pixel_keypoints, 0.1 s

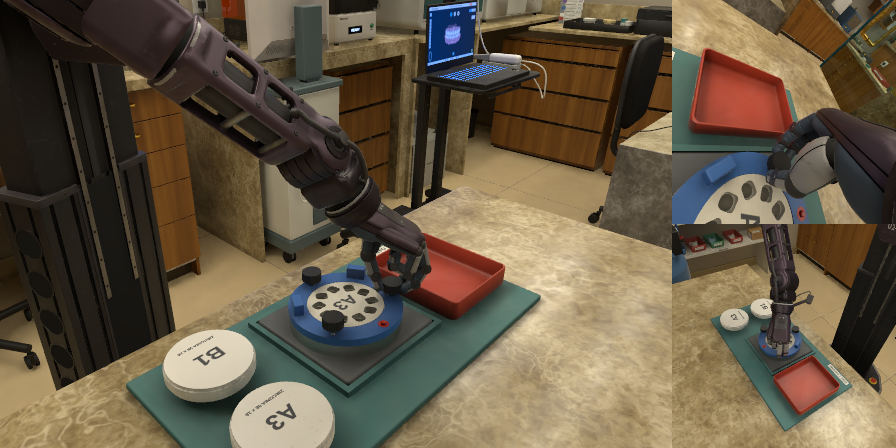R 69 72 660, -1 89 45, 99 -5 12, 16, tips 13 25 104, 20 53 105, 4 54 104, -8 36 47, -18 35 43. Base. Camera 427, 0 -89 -45

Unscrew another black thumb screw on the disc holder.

R561454497546588499563586496t499518494i498492498m500492497r500500500l500500500 B500500500
